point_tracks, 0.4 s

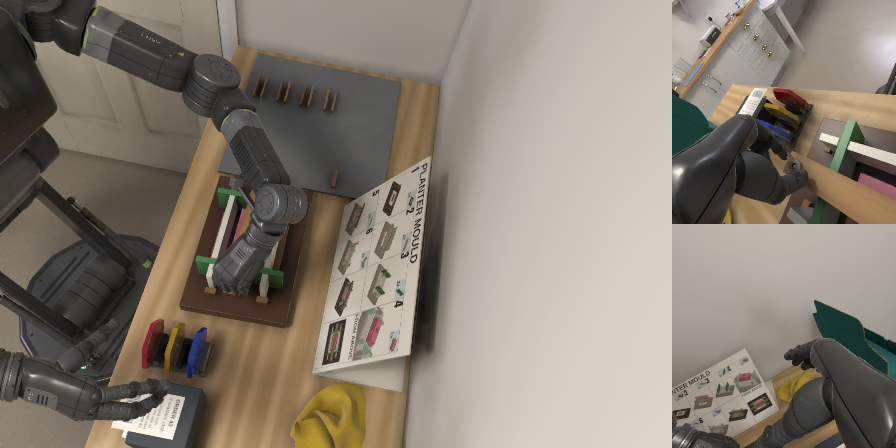R -276 183 748, 60 -25 76, 68 66 -32, 96, tips 15 -12 123, 21 106 124, 4 106 125, -13 107 122, -28 104 102. L -200 111 1081, -9 50 86, 71 -57 41, 11, tips 29 -30 124, 15 -67 126, 7 -44 69, -10 -40 61, -21 -40 55. Base. Camera 1151, 10 -48 -87
0: (47.4, 399.6, 0.657)
1: (111.3, 325.8, 0.767)
2: (159.0, 387.5, 0.730)
3: (0.015, -0.012, 0.123)
4: (0.021, 0.106, 0.124)
5: (0.004, 0.106, 0.125)
6: (-0.013, 0.107, 0.122)
7: (-0.028, 0.104, 0.102)
10: (230.4, 251.5, 0.977)
11: (240.8, 274.0, 1.087)
12: (228.6, 283.4, 1.075)
13: (0.029, -0.030, 0.124)
14: (0.015, -0.067, 0.126)
15: (0.007, -0.044, 0.069)
16: (-0.010, -0.040, 0.061)
17: (-0.021, -0.040, 0.055)
base: (0.000, 0.000, 0.000)

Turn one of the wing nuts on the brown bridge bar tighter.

0: (46.9, 399.1, 0.657)
1: (110.9, 325.5, 0.767)
2: (158.5, 387.3, 0.729)
10: (228.4, 251.3, 0.977)
11: (239.6, 275.0, 1.086)
12: (226.5, 280.6, 1.077)
13: (0.016, -0.031, 0.124)
14: (0.016, -0.062, 0.125)
15: (0.007, -0.044, 0.070)
16: (-0.010, -0.041, 0.061)
17: (-0.021, -0.040, 0.056)
